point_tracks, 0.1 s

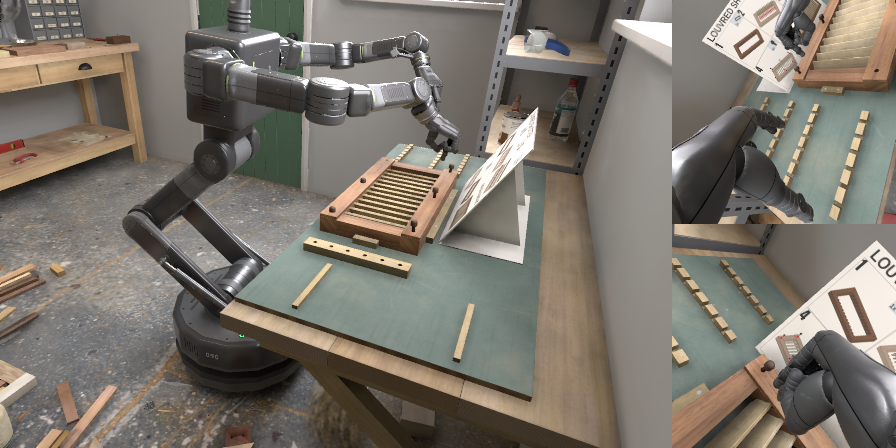R 317 -198 1344, 2 86 52, 100 -3 0, 0, tips 21 44 80, 18 48 124, 6 43 74, -10 40 66, -22 39 59. L 301 -403 1577, -6 88 47, -44 -44 78, 96, tips 15 12 123, 24 -106 124, 6 -106 125, -10 -40 66, -22 -39 60. Base. Camera 1333, 5 -88 -47
0: (446.2, 116.7, 1.282)
1: (438.6, 156.3, 1.344)
2: (445.3, 156.2, 1.344)
3: (0.021, 0.044, 0.080)
4: (0.018, 0.048, 0.124)
5: (0.006, 0.043, 0.074)
6: (-0.010, 0.040, 0.066)
7: (-0.022, 0.039, 0.059)
10: (426.8, 71.3, 1.521)
11: (412.1, 103.2, 1.622)
12: (431.8, 111.3, 1.531)
13: (0.015, 0.012, 0.123)
14: (0.024, -0.106, 0.124)
15: (0.006, -0.106, 0.125)
16: (-0.010, -0.040, 0.066)
17: (-0.022, -0.039, 0.060)
base: (0.000, 0.000, 0.000)

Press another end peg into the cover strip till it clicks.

0: (455.1, 118.9, 1.297)
1: (447.4, 158.0, 1.359)
2: (454.1, 157.8, 1.359)
4: (0.017, 0.048, 0.124)
10: (426.8, 71.4, 1.521)
11: (412.1, 103.3, 1.622)
12: (431.8, 111.4, 1.532)
13: (0.016, 0.012, 0.123)
14: (0.024, -0.106, 0.125)
15: (0.006, -0.107, 0.126)
17: (-0.021, -0.039, 0.060)
